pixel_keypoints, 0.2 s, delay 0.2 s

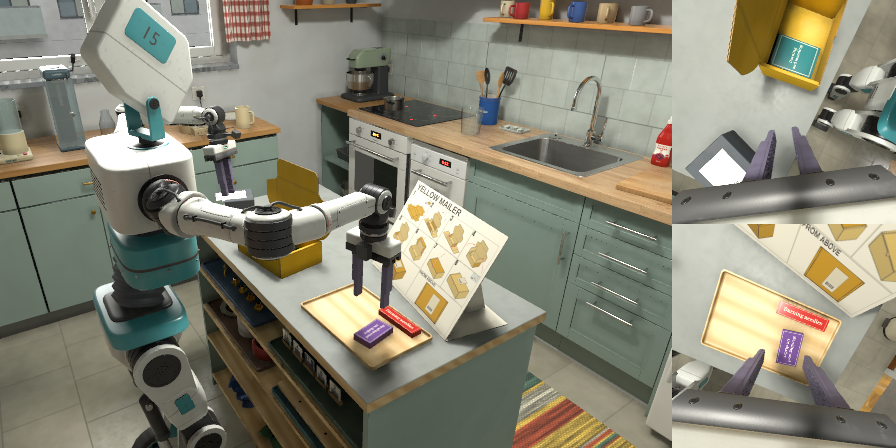R 86 177 1244, 0 90 44, 76 28 -58, 70. L -375 -115 1762, 12 95 30, -38 32 -87, 30. Base. Camera 808, 0 -90 -43

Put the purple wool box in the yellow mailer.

R537559504523612505551634501 L386399500 B500500500
